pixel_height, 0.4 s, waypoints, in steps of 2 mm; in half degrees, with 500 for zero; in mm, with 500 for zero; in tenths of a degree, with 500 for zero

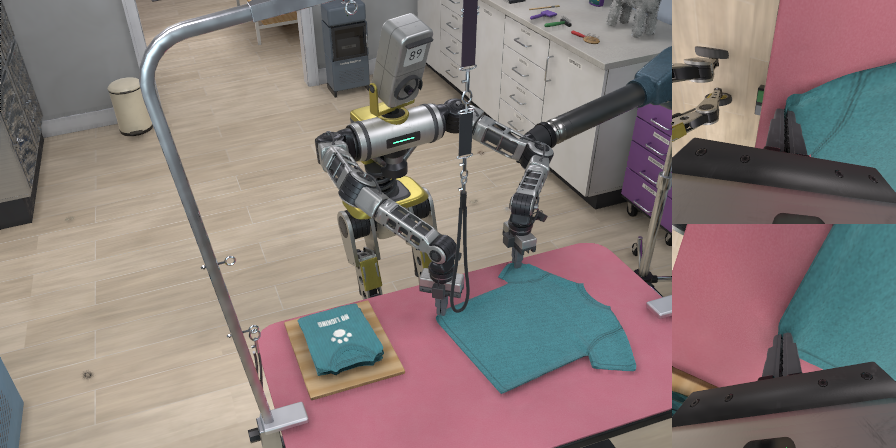R 192 1260 1370, 1 100 0, 93 -1 -36, 2. L 443 1275 1574, 0 100 0, 30 0 -95, 3. Base. Camera 2189, -4 57 82, 100 8 0

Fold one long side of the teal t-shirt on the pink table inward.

R441309465500500500498 L516257466501500500498 B500500500
